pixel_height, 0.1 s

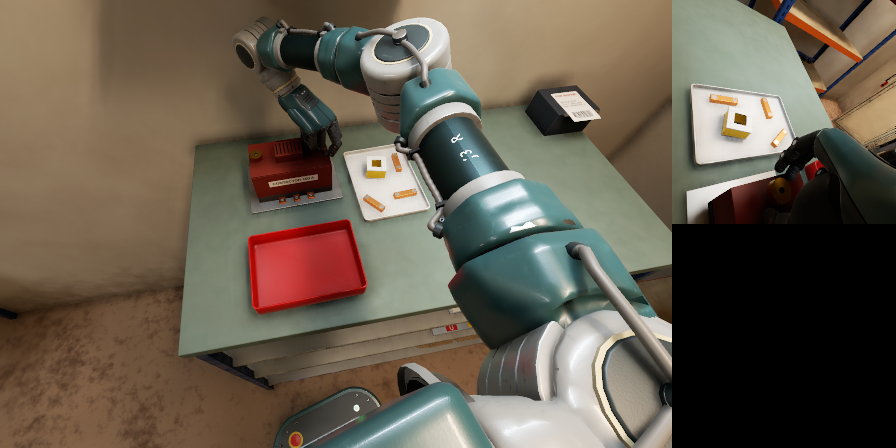R -37 490 519, 0 100 -1, 86 0 -51, 38, tips 15 21 124, 24 74 125, 7 73 125, -10 40 66, -22 39 60. Base. Head -24 57. Camera 605, 0 84 54, 100 0 0

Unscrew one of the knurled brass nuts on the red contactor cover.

R319144115500499500497t500503500i500497500m500498500l500500500
